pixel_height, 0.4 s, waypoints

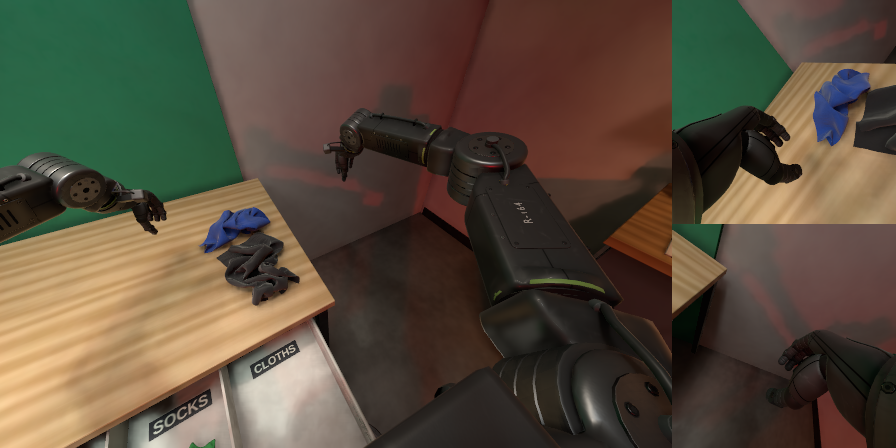R 20 368 644, 0 100 0, -23 0 97, 35, tips 12 16 104, 17 63 105, 3 63 106, -10 64 102, -23 66 92. L -426 359 397, 0 100 0, 23 0 -97, 35, tips 12 -16 105, 18 -63 106, 3 -63 105, -11 -64 102, -23 -66 92. Base. Head -25 42. Camera 680, 0 67 74, 100 0 0

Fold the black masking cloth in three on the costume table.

R341173312500500500501t501500500i500500500r500500500l500500500 L175228299500474500487t501490499i500507499m500504500r500504500l500504500 B500500500 E501500
